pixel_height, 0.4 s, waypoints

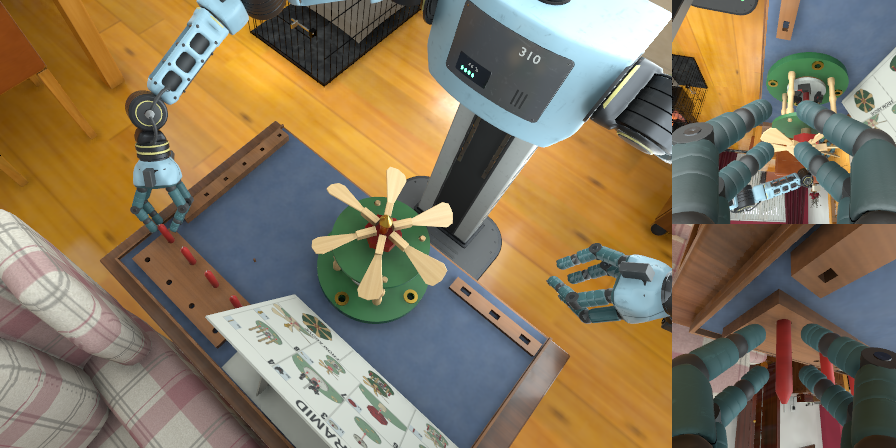R -322 817 397, 3 77 -64, 100 0 4, 25, tips 19 -21 131, 19 20 131, -19 20 131, -19 -20 131. L 356 619 211, -49 78 38, -56 5 -83, 17, tips 18 16 131, 19 -16 131, -19 -15 131, -19 16 131. Base. Camera 884, 2 90 44, 100 -3 0

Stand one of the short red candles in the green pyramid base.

R166223062500500500486t500507500i500492500m500492500r500508500 L567280266500500500499t500500500i500500500m500500500r500500500 B500500500
